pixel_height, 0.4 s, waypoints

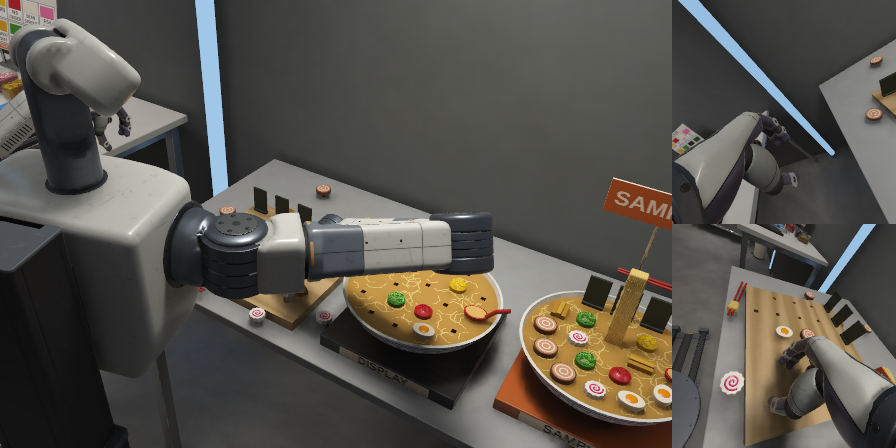R -92 860 1014, -19 98 -11, -45 1 89, 51, tips 15 14 124, 24 80 125, 6 80 125, -10 40 62, -21 39 56. L -510 660 1316, 8 98 19, -35 21 -91, 47, tips 15 -16 124, 23 -77 125, 6 -78 125, -10 -40 66, -21 -39 59. Base. Camera 888, 2 56 83, 100 -3 0

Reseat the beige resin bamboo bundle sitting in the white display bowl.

R281281043500499501499t500501500i500500500m500500500r500500504l500500502 L115137229500500500499t500500500i501499500m500500500r500500500l500500499 B500500500
